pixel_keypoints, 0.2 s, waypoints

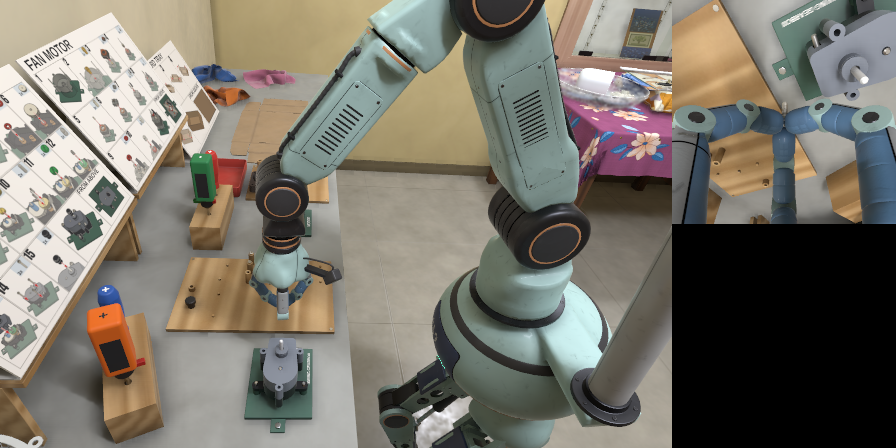R -96 147 739, -8 79 61, -79 32 -52, 3, tips 0 -9 133, 8 5 133, -8 5 133. Base. Camera 671, 8 -80 -60

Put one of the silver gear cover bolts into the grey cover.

R463588434467661437458667441t500504497i494497495m506497495 B501500500
